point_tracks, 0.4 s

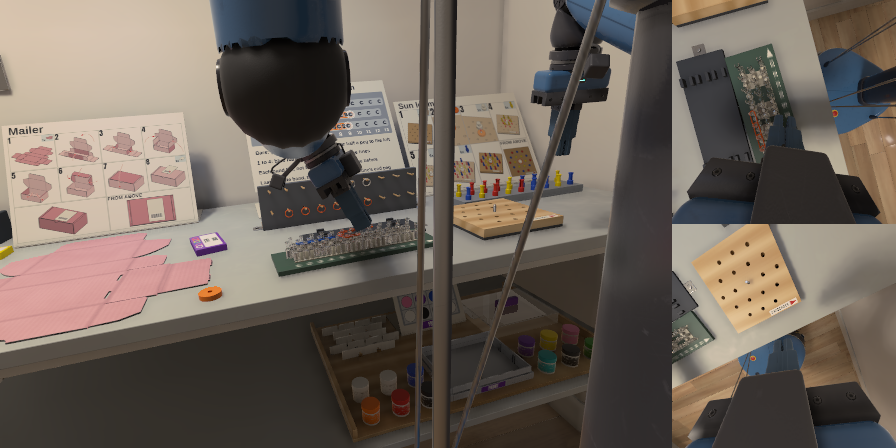R 380 -131 638, 8 91 42, 100 -7 -4, 2. L 44 -5 650, 51 82 25, -16 37 -91, 5. Base. Camera 250, -8 -96 -28
0: (571.0, 69.9, 0.588)
1: (552.1, 146.4, 0.639)
2: (565.0, 145.4, 0.638)
10: (324.3, 159.9, 0.620)
11: (359.6, 222.6, 0.638)
12: (361.0, 217.2, 0.661)
base: (0.000, 0.000, 0.000)

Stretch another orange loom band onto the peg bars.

0: (571.2, 70.0, 0.588)
1: (550.9, 146.6, 0.639)
2: (566.4, 145.3, 0.638)
10: (303.6, 173.6, 0.609)
11: (355.3, 222.3, 0.641)
12: (350.5, 218.0, 0.667)
